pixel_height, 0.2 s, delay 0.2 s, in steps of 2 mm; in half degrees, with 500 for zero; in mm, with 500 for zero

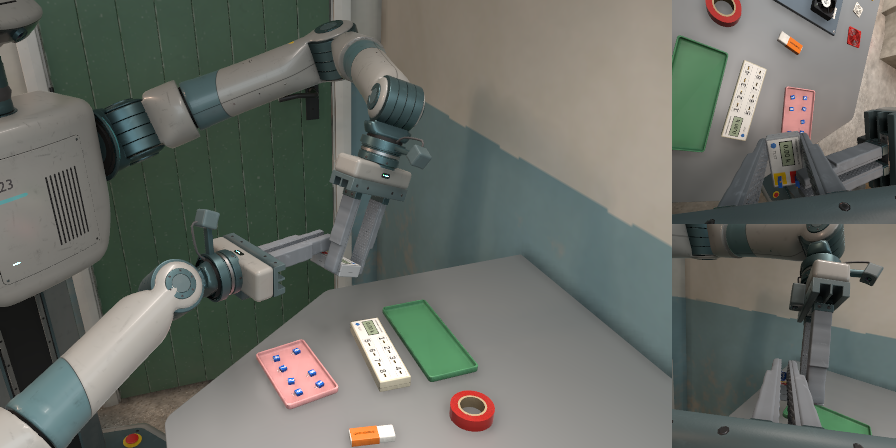R -32 457 855, 74 8 67, 67 0 -74, 9. L 7 487 833, -31 91 -29, -68 -42 -60, 44. Camera 1492, -1 45 89, 100 1 0

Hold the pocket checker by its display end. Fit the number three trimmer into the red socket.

R317245513500500501491 L344262503500500500490
